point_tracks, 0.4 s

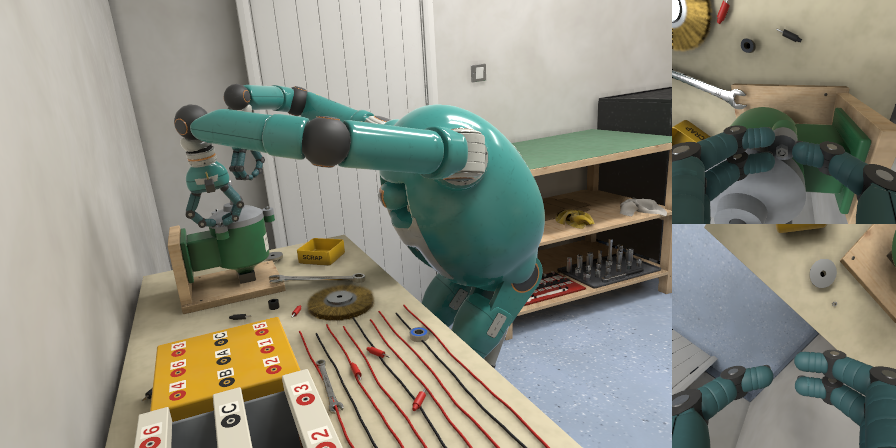R -248 -132 1436, 12 95 30, -48 32 -82, 17, tips 0 -18 129, 12 17 130, -12 16 131. L -261 2 1101, 14 90 41, -95 24 -19, 14, tips 0 16 129, 12 -16 131, -12 -15 131. Base. Camera 1282, -12 -95 -29
0: (243.1, 137.1, 1.400)
1: (254.2, 176.4, 1.452)
2: (246.4, 179.5, 1.421)
3: (0.000, -0.018, 0.129)
4: (0.012, 0.017, 0.130)
5: (-0.012, 0.016, 0.131)
10: (205.5, 173.8, 1.052)
11: (211.4, 225.9, 1.098)
12: (226.4, 222.3, 1.104)
13: (0.000, 0.016, 0.129)
14: (0.012, -0.016, 0.131)
15: (-0.012, -0.015, 0.131)
base: (0.000, 0.000, 0.000)

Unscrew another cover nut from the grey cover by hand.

0: (243.2, 137.2, 1.400)
1: (254.3, 176.5, 1.452)
2: (246.4, 179.6, 1.421)
3: (0.000, -0.018, 0.130)
4: (0.012, 0.017, 0.131)
5: (-0.012, 0.017, 0.131)
10: (203.3, 173.8, 1.055)
11: (212.3, 222.9, 1.114)
12: (221.6, 225.1, 1.093)
14: (0.012, -0.015, 0.131)
